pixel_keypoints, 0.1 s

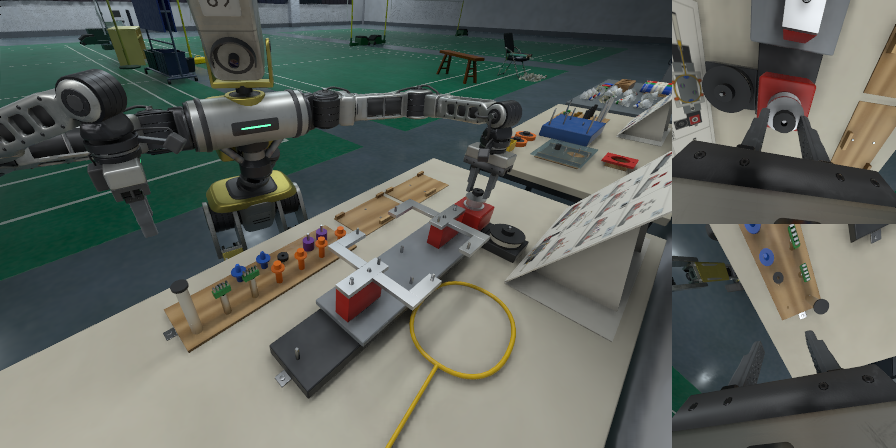R -336 -7 543, -1 81 59, 54 50 -68, 58. L 399 -93 853, -2 81 58, -63 -46 63, 40. Base. Camera 559, 1 -81 -58

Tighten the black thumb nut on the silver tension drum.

R284398500 L654388500629446490651452511 B500500500
